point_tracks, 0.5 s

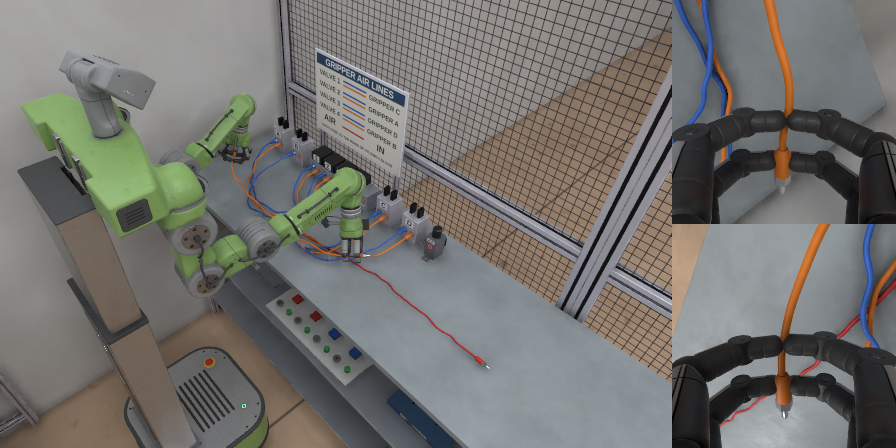R 53 108 1544, 6 90 44, 14 -44 89, 0, tips 18 -8 129, 18 7 129, -18 10 128, -18 -12 129. L -386 -242 1889, -28 64 72, -96 -18 -21, 0, tips 19 8 129, 18 -6 129, -18 -12 129, -18 11 128. Base. Camera 1217, 1 -73 -68
0: (350.5, 223.1, 1.492)
1: (351.8, 259.9, 1.535)
2: (352.5, 256.6, 1.553)
3: (0.018, -0.008, 0.129)
4: (0.018, 0.007, 0.129)
5: (-0.018, 0.010, 0.128)
6: (-0.018, -0.012, 0.129)
10: (236.9, 134.2, 1.803)
11: (229.7, 158.0, 1.887)
12: (235.1, 159.1, 1.891)
13: (0.019, 0.008, 0.129)
14: (0.018, -0.006, 0.129)
15: (-0.018, -0.012, 0.129)
16: (-0.018, 0.011, 0.128)
base: (0.000, 0.000, 0.000)

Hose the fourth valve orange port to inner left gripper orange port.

0: (350.3, 223.0, 1.492)
1: (351.7, 259.7, 1.535)
2: (352.4, 256.5, 1.553)
3: (0.018, 0.011, 0.113)
4: (0.018, -0.023, 0.103)
5: (-0.018, -0.017, 0.106)
6: (-0.018, 0.017, 0.105)
10: (236.7, 134.2, 1.803)
11: (229.6, 158.0, 1.887)
12: (234.9, 159.1, 1.891)
13: (0.018, -0.011, 0.114)
14: (0.018, 0.022, 0.103)
15: (-0.018, 0.018, 0.106)
16: (-0.018, -0.017, 0.107)
base: (0.012, 0.002, 0.000)
